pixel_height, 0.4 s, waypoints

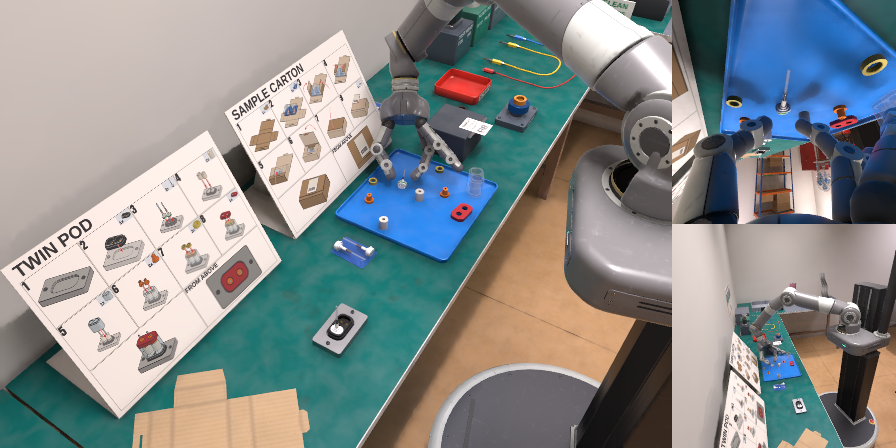R 145 831 1064, -2 78 -62, 99 -7 -12, 30, tips 0 -28 176, 30 124 157, 0 26 178, -30 122 160. Camera 880, -1 68 73, 100 1 0

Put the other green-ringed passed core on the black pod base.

R402177028500501500500t500500500i500499501m500500500r500504496
